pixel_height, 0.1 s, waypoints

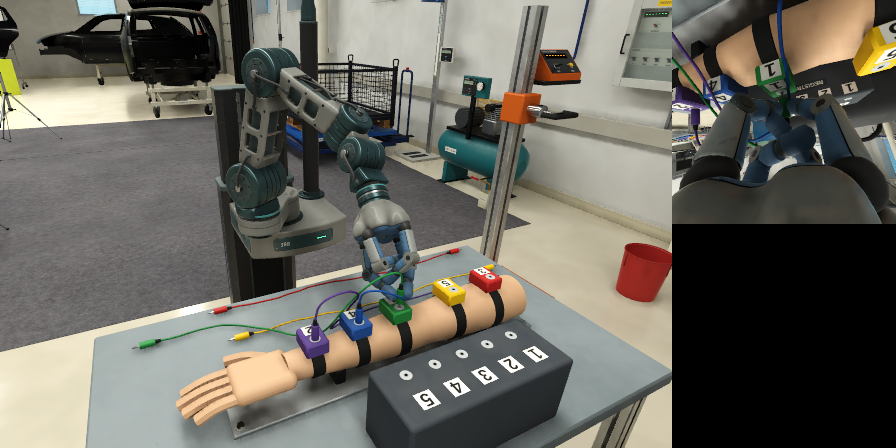R 111 394 593, 23 70 -68, 69 -61 -39, 0, tips 0 -15 156, 19 0 159, 0 -16 128, 24 0 98. Base. Camera 552, 0 42 91, 100 -1 0

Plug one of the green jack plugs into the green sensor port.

R398290153500493501500t500516490i484500492m500498498r500500502 B500500499
